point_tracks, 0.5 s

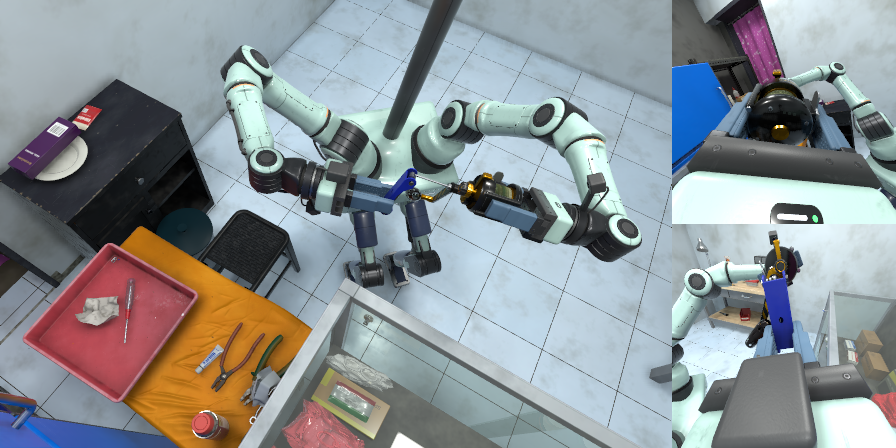R 92 -45 789, 97 23 -2, -19 73 -66, 26. L 261 -45 738, -95 -31 -5, 12 -52 85, 76. Camera 1158, 4 -47 -88
0: (321.2, 182.7, 0.792)
1: (387.3, 189.1, 0.805)
2: (384.5, 206.9, 0.774)
10: (555.6, 218.6, 0.744)
11: (485.1, 183.8, 0.779)
12: (495.1, 210.5, 0.697)

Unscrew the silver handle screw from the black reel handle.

0: (305.1, 171.9, 0.809)
1: (368.9, 185.6, 0.807)
2: (366.8, 192.5, 0.793)
10: (554.4, 214.7, 0.749)
11: (486.8, 187.8, 0.753)
12: (496.7, 205.4, 0.706)
